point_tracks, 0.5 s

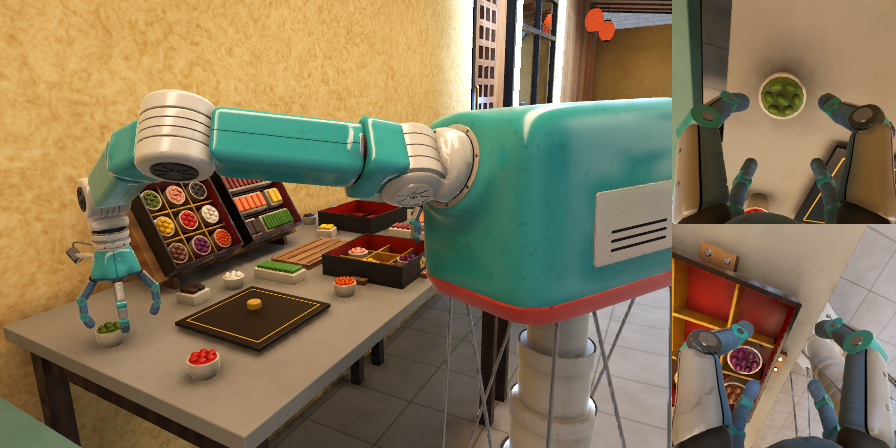R 233 24 1197, 5 97 25, 55 18 -82, 80, tips 0 -47 123, 47 0 123, 0 46 123, -46 0 123. L -377 161 874, 4 97 23, -45 -19 87, 89, tips 0 51 123, 51 0 123, 0 -51 123, -51 0 123. Base. Camera 1188, -4 -97 -24
0: (430.7, 184.3, 1.167)
1: (416.9, 229.2, 1.238)
2: (445.8, 237.3, 1.157)
3: (0.000, -0.047, 0.123)
4: (0.047, 0.000, 0.123)
5: (0.000, 0.046, 0.123)
6: (-0.046, 0.000, 0.123)
10: (111.7, 248.8, 0.845)
11: (119.8, 303.6, 0.921)
12: (124.0, 325.2, 0.826)
13: (0.000, 0.051, 0.123)
14: (0.051, 0.000, 0.123)
15: (0.000, -0.051, 0.123)
16: (-0.051, 0.000, 0.123)
base: (0.000, 0.000, 0.000)

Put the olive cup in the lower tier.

0: (430.6, 184.3, 1.167)
1: (416.9, 229.2, 1.238)
2: (445.7, 237.3, 1.157)
5: (0.000, 0.047, 0.123)
10: (112.8, 250.8, 0.847)
11: (120.6, 305.3, 0.922)
12: (125.0, 327.2, 0.827)
